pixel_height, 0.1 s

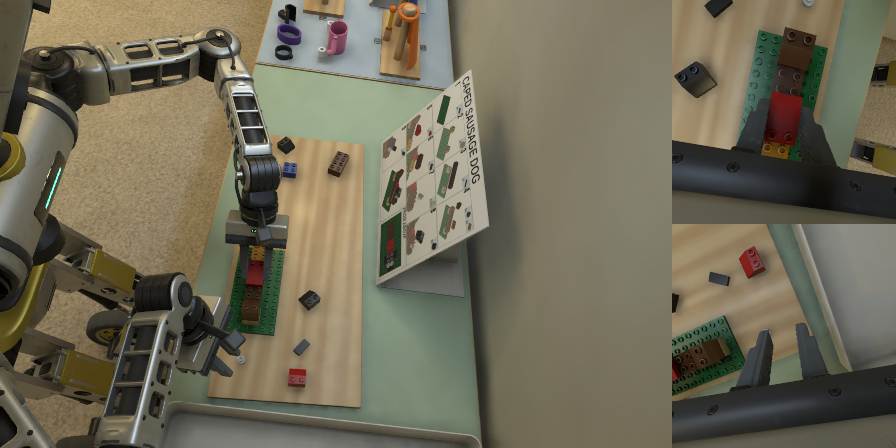R -90 833 288, 36 93 -9, -24 0 -97, 26. L -63 871 479, -2 90 -43, -100 0 5, 31. Base. Camera 947, 9 82 57, 99 -11 0

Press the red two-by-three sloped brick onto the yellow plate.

R227359114 L255271075500500500490
